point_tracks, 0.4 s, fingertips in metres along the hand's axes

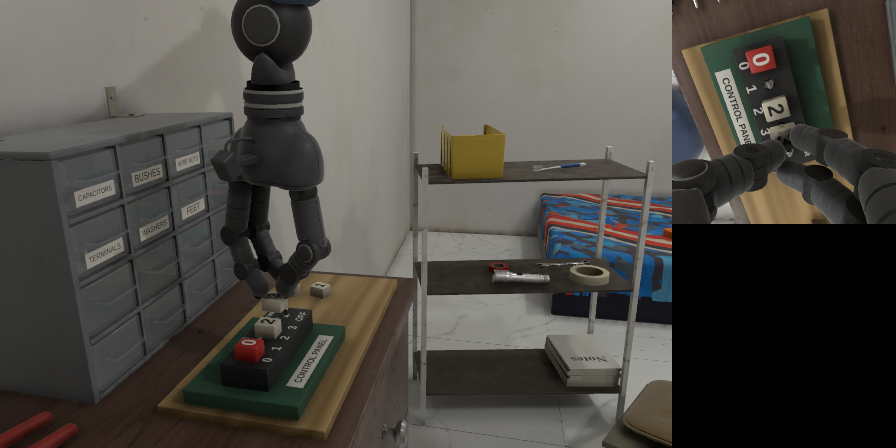R -64 59 622, -1 94 33, -82 -20 54, 0, tips 0 -10 176, 15 14 179, -15 5 175. Base. Camera 343, -4 -96 -28
0: (274.6, 170.8, 0.582)
1: (284.3, 278.2, 0.617)
2: (270.6, 273.6, 0.628)
3 thumb: (0.000, -0.010, 0.176)
4 index: (0.015, 0.014, 0.179)
5 middle: (-0.015, 0.005, 0.175)
base: (0.000, 0.000, 0.000)

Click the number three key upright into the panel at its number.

0: (277.2, 179.4, 0.580)
1: (285.2, 285.4, 0.618)
2: (271.1, 280.6, 0.628)
3 thumb: (0.000, -0.003, 0.173)
4 index: (0.015, 0.003, 0.175)
5 middle: (-0.015, 0.004, 0.175)
